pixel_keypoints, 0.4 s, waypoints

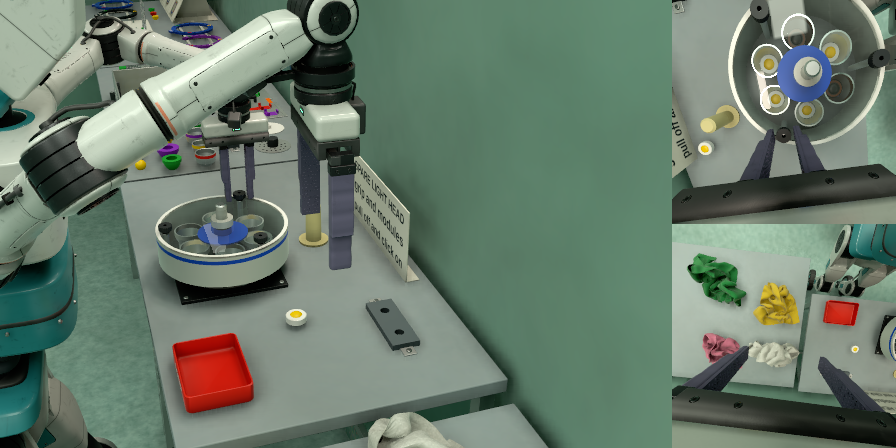R -14 6 972, 0 88 47, -27 -45 85, 128. L -202 -65 1708, 0 88 47, -96 13 -24, 34. Camera 866, 0 -88 -47

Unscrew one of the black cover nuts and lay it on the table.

R487366500 L399373500393448512413457488
